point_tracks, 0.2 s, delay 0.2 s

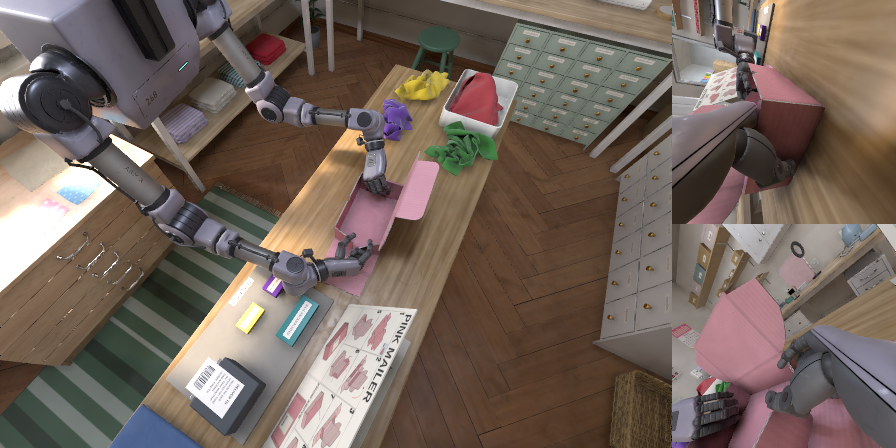R 73 51 898, 46 -69 57, 89 39 -24, 22, tips 19 22 124, 23 73 125, 5 44 73, -11 40 65, -27 38 58. L 162 -118 1037, 55 65 52, 49 -76 43, 13, tips 15 -34 123, 22 -63 124, 5 -60 124, -12 -62 122, -32 -64 109. Base. Camera 1669, -2 -50 -87
0: (341.7, 271.5, 0.830)
1: (353.3, 237.2, 0.903)
2: (366.1, 242.9, 0.893)
3: (0.019, 0.022, 0.124)
4: (0.023, 0.073, 0.125)
5: (0.005, 0.044, 0.073)
6: (-0.011, 0.040, 0.065)
7: (-0.027, 0.038, 0.058)
10: (364.7, 162.1, 0.975)
11: (384.3, 185.1, 1.044)
12: (380.2, 191.9, 1.030)
13: (0.015, -0.034, 0.123)
14: (0.022, -0.063, 0.124)
15: (0.005, -0.060, 0.124)
16: (-0.012, -0.062, 0.122)
17: (-0.032, -0.064, 0.109)
base: (0.000, 0.000, 0.000)

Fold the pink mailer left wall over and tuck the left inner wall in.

0: (340.2, 271.7, 0.838)
1: (350.7, 237.2, 0.911)
2: (365.4, 243.9, 0.900)
3: (0.015, 0.017, 0.124)
4: (0.024, 0.076, 0.125)
5: (0.005, 0.043, 0.072)
10: (366.1, 159.1, 0.981)
11: (383.0, 186.2, 1.043)
12: (380.6, 189.9, 1.032)
13: (0.018, -0.054, 0.116)
14: (0.021, -0.055, 0.122)
15: (0.005, -0.056, 0.122)
16: (-0.012, -0.060, 0.121)
17: (-0.031, -0.064, 0.109)
